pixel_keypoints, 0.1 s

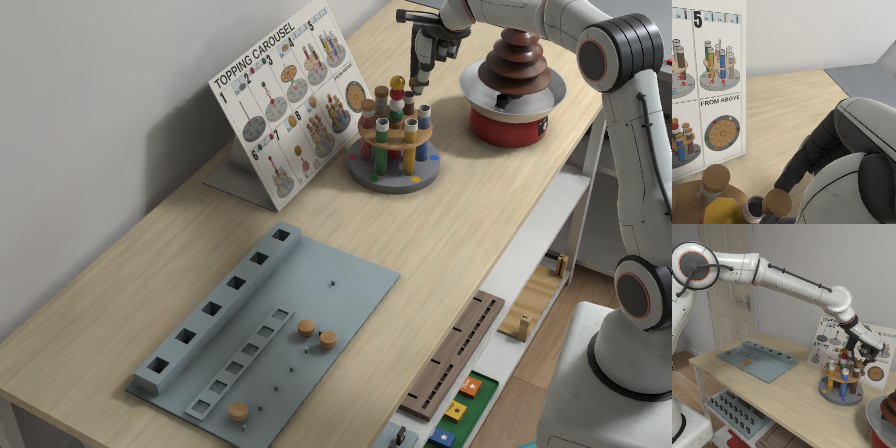R 168 -299 2031, -16 76 63, -7 -65 76, 12, tips 21 43 176, 22 89 178, 9 64 89, -14 61 79, -31 60 72. Base. Camera 1290, 0 -76 -66

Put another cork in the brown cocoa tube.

R587211501576291503575283499t500512497i502487496m500500500r500500500l501500500 B500500500
